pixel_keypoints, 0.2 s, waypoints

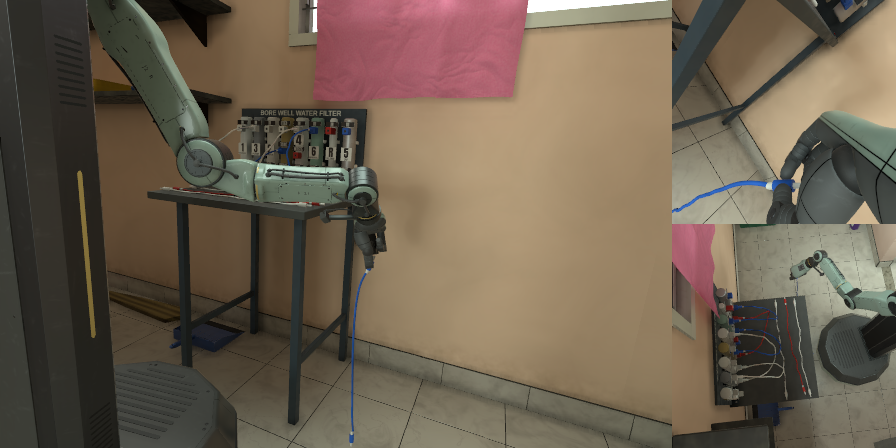R 93 114 962, 18 96 20, 12 -22 97, 1, tips 23 41 129, 25 68 131, 8 53 79, -13 50 71. Base. Camera 887, 5 -98 -20

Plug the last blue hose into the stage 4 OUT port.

R526487496533553500534551492t500503499i501496498m500500500r500500500 B500500500
